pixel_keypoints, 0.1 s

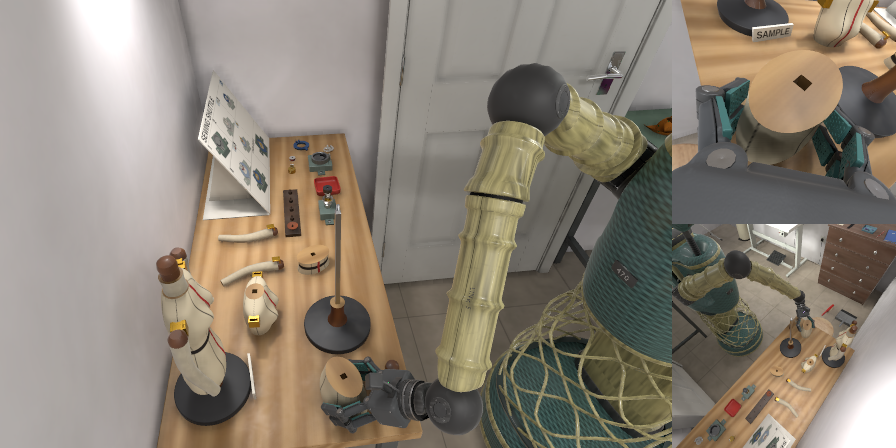R 17 320 833, -72 17 67, 47 -59 66, 88. Base. Camera 1614, 0 -74 -67

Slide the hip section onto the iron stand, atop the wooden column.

R559750488495776492519710486 B500500500
